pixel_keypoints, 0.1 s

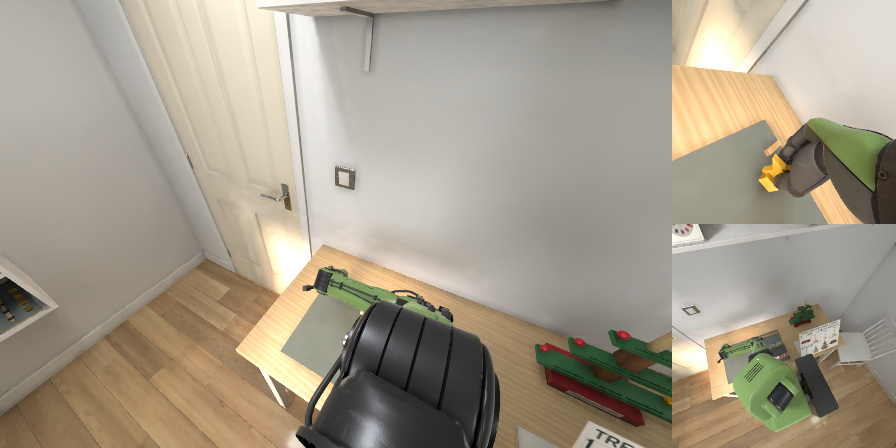R 20 266 897, 25 78 58, 15 -62 77, 5, tips 15 37 124, 23 58 125, 5 56 125, -10 40 59. Base. Head -60 39. Camera 822, 0 -78 -63

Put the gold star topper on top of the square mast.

R495565483504596491504592481t502519493i499491497m500490495r500501498 B500500500 E500500
